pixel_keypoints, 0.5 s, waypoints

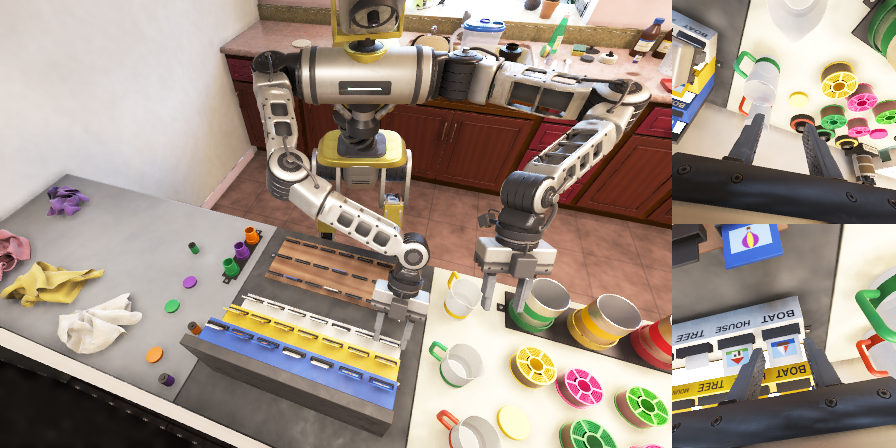R 117 248 658, -15 94 31, 95 23 -23, 46. L 305 145 557, 0 94 35, 100 3 -7, 46. Base. Camera 714, -3 -65 -76

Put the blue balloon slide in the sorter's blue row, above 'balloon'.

R571557564545621561574633562 B500500500
